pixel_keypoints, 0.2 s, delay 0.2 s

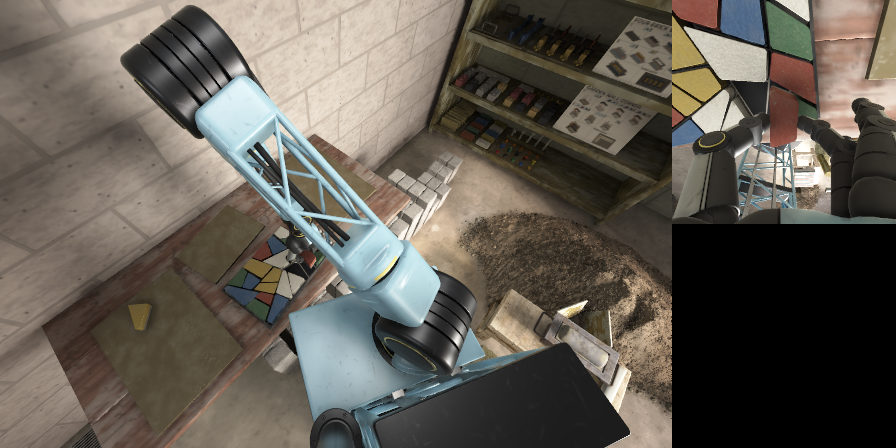R -108 109 1022, 2 51 86, 75 -57 32, 32, tips 0 -29 176, 30 97 176, 0 26 178, -30 94 176. Base. Camera 1024, 0 -52 -85

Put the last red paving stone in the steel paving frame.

R464525499464552502472543496t500515495i500500500m500478492r500500500 B500500500
